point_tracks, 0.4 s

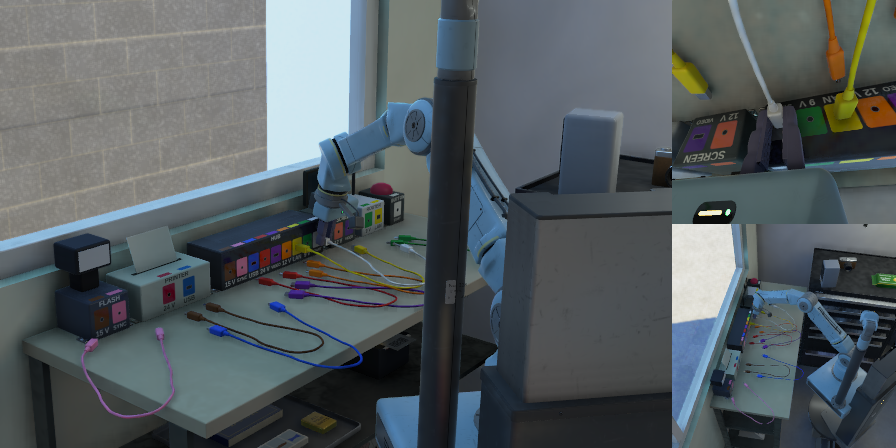R -29 31 1966, -19 88 43, -63 22 -75, 13. Base. Camera 651, 1 -96 -29
0: (332.1, 187.1, 1.914)
1: (326.2, 235.8, 1.978)
2: (316.3, 239.4, 1.953)
base: (0.000, 0.000, 0.000)

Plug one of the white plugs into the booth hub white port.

0: (325.0, 186.2, 1.919)
1: (316.5, 235.1, 1.979)
2: (310.4, 237.4, 1.963)
